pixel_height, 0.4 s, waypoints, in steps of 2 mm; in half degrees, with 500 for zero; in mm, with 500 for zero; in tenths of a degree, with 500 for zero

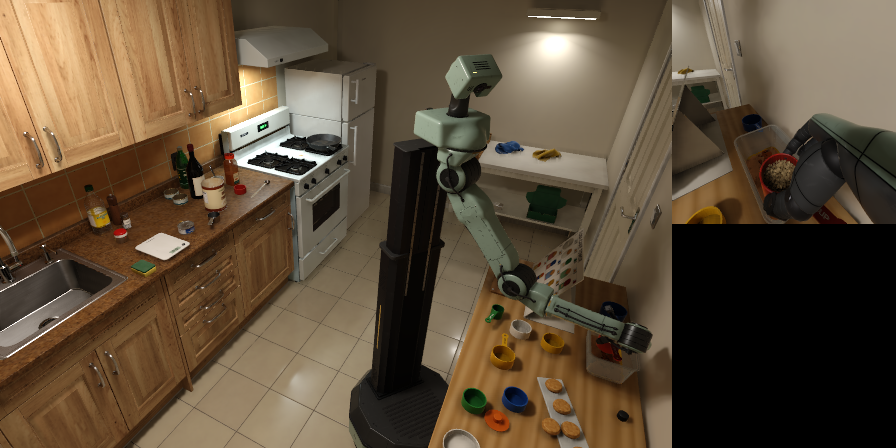R 952 1050 994, -10 83 54, 98 -1 20, 40, tips 20 14 149, 20 93 150, 8 54 76, -14 51 68. Base. Camera 2085, 0 52 86, 100 -1 0

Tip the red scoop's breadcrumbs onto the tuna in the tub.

R618342515468497494485t502521497i502479497m500500500r500499501 B500500500
